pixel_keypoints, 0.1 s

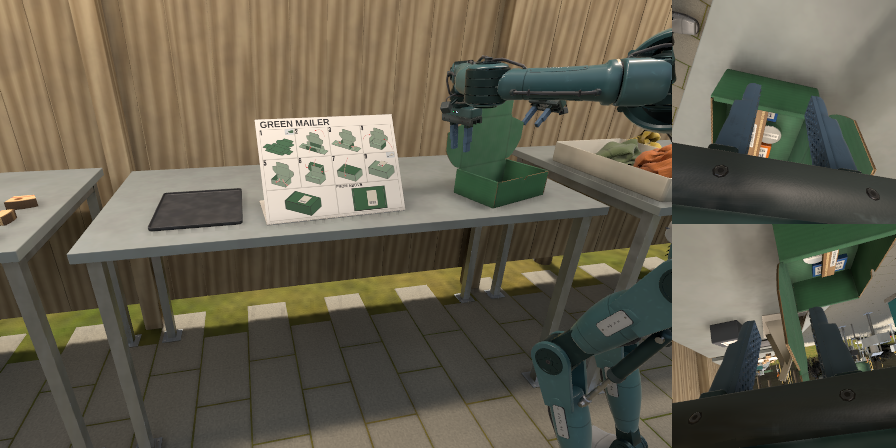R 712 -370 1460, -63 77 -7, 51 34 -79, 41. L 372 -233 1201, 10 88 47, -51 -35 78, 38. Base. Camera 475, 1 -91 -42

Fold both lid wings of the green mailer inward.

R713310501684345504702350498 L605322507606374516620379516
